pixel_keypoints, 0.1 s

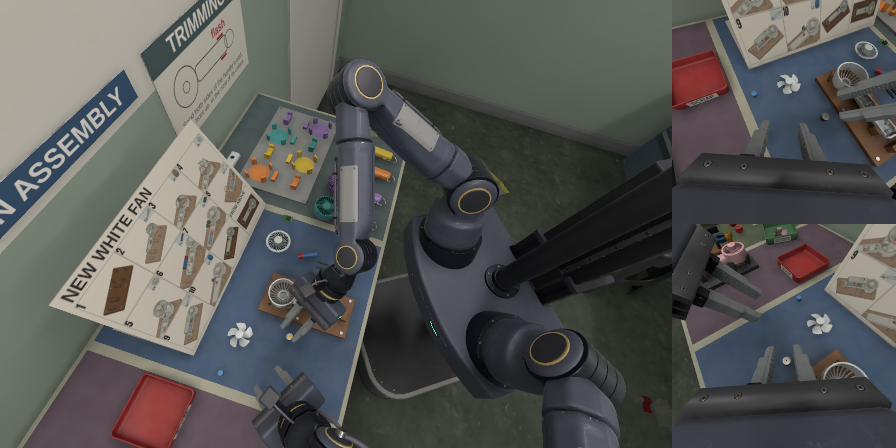R -94 225 659, -59 74 33, -68 -67 29, 26. L -130 311 606, -53 -7 85, 73 -55 41, 40. Base. Camera 773, 12 -48 -87

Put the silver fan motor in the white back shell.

R487602507462669507449644507 L459789500 B500500500
